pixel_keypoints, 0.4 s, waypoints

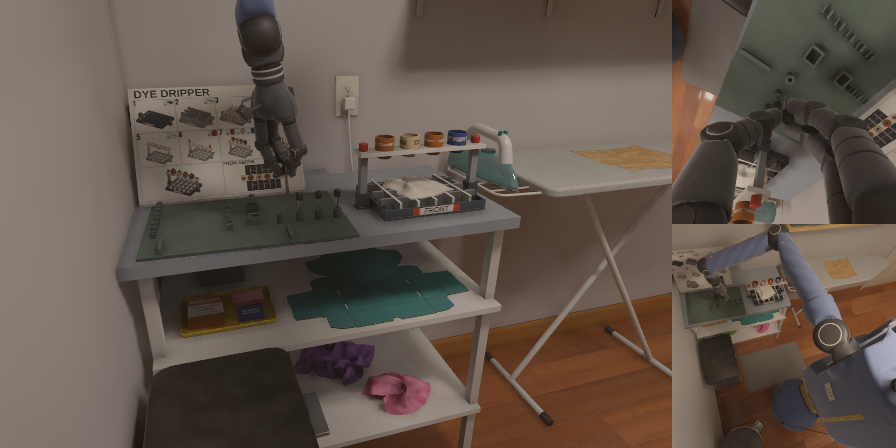R -105 -123 962, 12 83 54, -71 -30 63, 2, tips 0 -13 177, 15 12 179, -15 11 178. Base. Camera 402, 0 -92 -39

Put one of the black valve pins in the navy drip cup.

R477285491488371492483370488t500510496i500491496m500493497 B500500500
